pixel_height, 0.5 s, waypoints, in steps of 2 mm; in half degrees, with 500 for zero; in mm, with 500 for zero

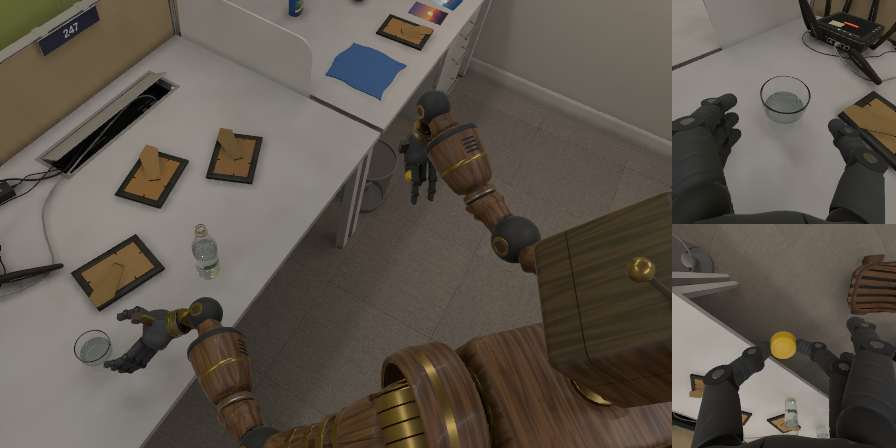R 294 1050 895, 0 100 0, 29 0 -96, 24, tips 0 -22 144, 23 77 146, 0 19 146, -23 77 146. L -392 1228 486, -88 47 -11, -12 1 99, 106, tips 0 63 145, 23 -61 147, 0 -61 147, -23 -60 146. Camera 2086, 8 82 57, 100 -9 0

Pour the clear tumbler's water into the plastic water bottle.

R411173518500501500485t500527488i500500500m500460478r500500500 L112344418500500500485t500492500i500504500m500503501r500505500
